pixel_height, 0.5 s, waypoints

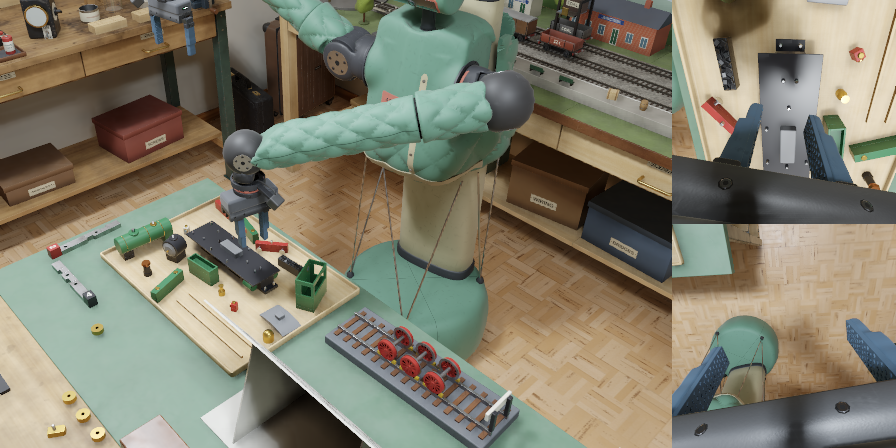R -407 717 1726, 0 100 0, -79 0 61, 110. L -170 922 1190, 1 100 0, -85 0 -53, 40. Base. Camera 1047, 0 60 80, 100 -1 0

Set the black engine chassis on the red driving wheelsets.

R174043330 L228232097500476500500 B500500500
